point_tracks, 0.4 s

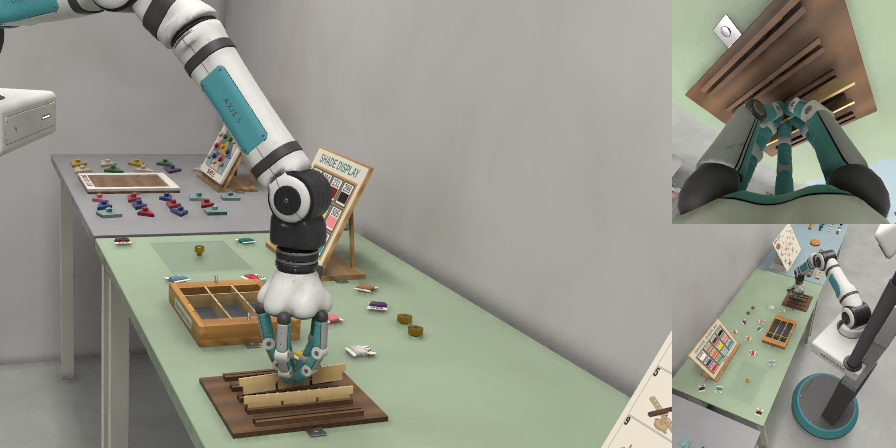R -64 207 1317, -6 97 22, 36 22 -91, 11, tips 0 -10 147, 10 -3 147, 8 13 147, -8 13 146, -8 -2 150. Base. Camera 1394, 6 -98 -21
0: (294.5, 287.7, 1.291)
1: (286.9, 364.7, 1.331)
2: (293.7, 372.6, 1.303)
3: (0.000, -0.010, 0.147)
4: (0.010, -0.003, 0.147)
5: (0.008, 0.013, 0.147)
6: (-0.008, 0.013, 0.146)
7: (-0.008, -0.002, 0.150)
base: (0.000, 0.000, 0.000)

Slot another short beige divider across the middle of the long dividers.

0: (279.4, 243.3, 1.350)
1: (273.8, 319.2, 1.386)
2: (277.8, 323.5, 1.368)
3: (0.000, -0.006, 0.144)
4: (0.005, -0.001, 0.144)
5: (0.006, 0.008, 0.144)
6: (-0.006, 0.008, 0.144)
7: (-0.001, 0.002, 0.146)
